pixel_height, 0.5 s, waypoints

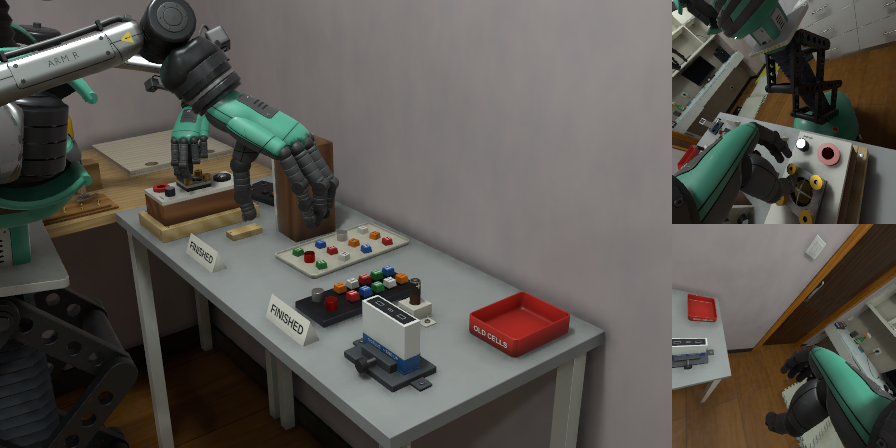R -67 302 767, 1 100 -1, 98 -1 -19, 60, tips 15 9 124, 21 84 125, 4 84 125, -12 85 122, -27 87 109. L -336 516 1552, -1 100 0, 9 0 100, 24, tips 15 -27 125, 24 -66 125, 6 -67 125, -10 -40 66, -21 -39 59. Base. Camera 645, -1 39 92, 100 3 0

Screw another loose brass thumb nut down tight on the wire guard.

R281209343500500500501t500499500i500500500m500500500r500500500l500500500 L185170130500376500499t500500500i500500500m500499500r500500500l500500500
